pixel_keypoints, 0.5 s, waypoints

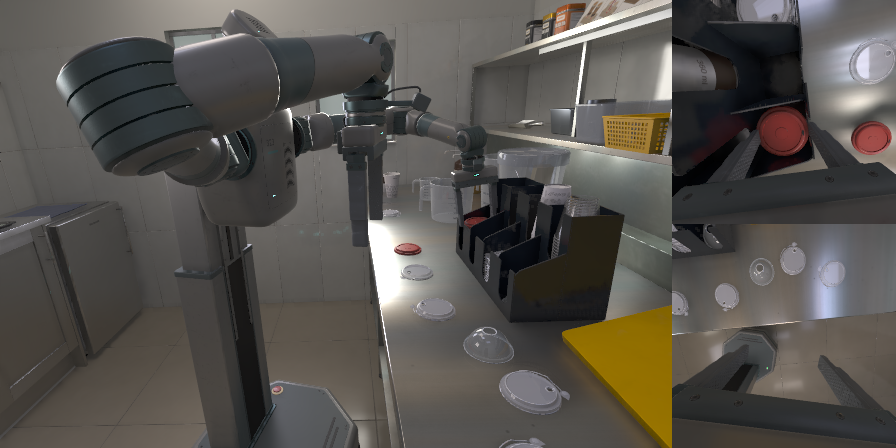R 56 1 623, 6 95 30, -28 30 -91, 128. L 454 -13 1171, 19 94 29, -98 17 9, 89. Base. Camera 494, -6 -95 -30

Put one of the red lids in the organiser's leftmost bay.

R530394500 L636470517623526516654518517 B500500500
